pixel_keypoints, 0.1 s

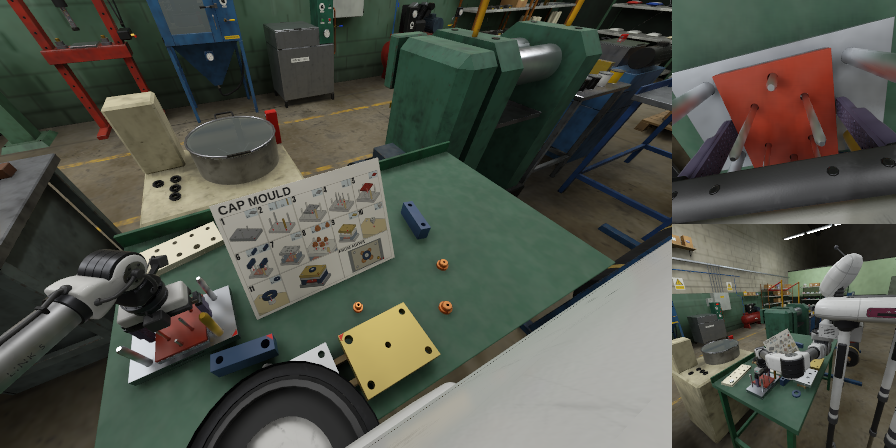R -358 230 550, 0 69 72, 90 -32 30, 110. Base. Head -26 47. Camera 605, 0 -68 -73

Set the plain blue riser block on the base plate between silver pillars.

R313608489
